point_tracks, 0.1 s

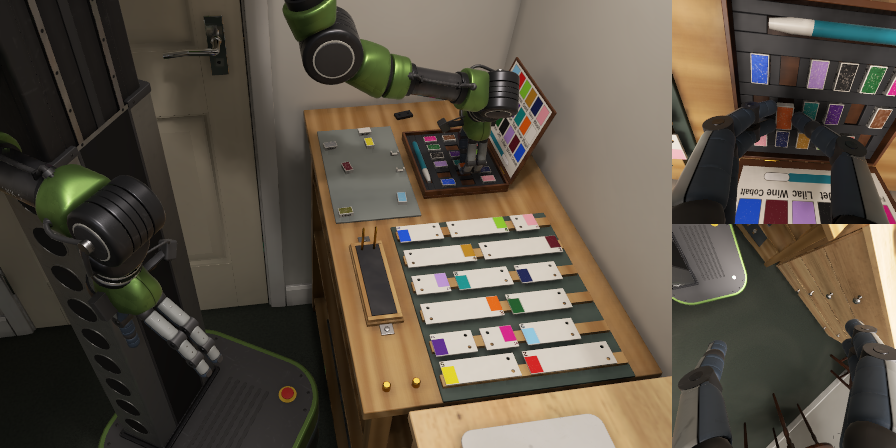R -223 165 789, 29 78 55, 83 8 -55, 126, tips 0 -75 146, 12 74 147, -12 74 147. L 290 -136 1326, -2 70 71, -15 -71 69, 16, tips 0 17 145, 12 -16 147, -12 -15 147. Base. Camera 1708, 2 -70 -71
0: (122.1, 282.1, 0.722)
1: (131.0, 337.7, 0.829)
2: (206.0, 358.8, 0.749)
3: (0.000, -0.075, 0.146)
4: (0.012, 0.074, 0.147)
5: (-0.012, 0.074, 0.147)
10: (475.7, 117.4, 1.241)
11: (462.9, 156.9, 1.339)
12: (467.7, 167.1, 1.314)
13: (0.000, 0.017, 0.145)
14: (0.012, -0.016, 0.147)
15: (-0.012, -0.015, 0.147)
base: (0.000, 0.000, 0.000)

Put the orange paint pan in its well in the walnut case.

0: (122.3, 282.1, 0.722)
1: (131.2, 337.6, 0.829)
2: (206.2, 358.8, 0.749)
10: (475.3, 119.4, 1.246)
11: (463.6, 160.6, 1.339)
12: (466.3, 166.7, 1.324)
13: (0.000, 0.013, 0.144)
14: (0.012, -0.012, 0.146)
15: (-0.012, -0.012, 0.146)
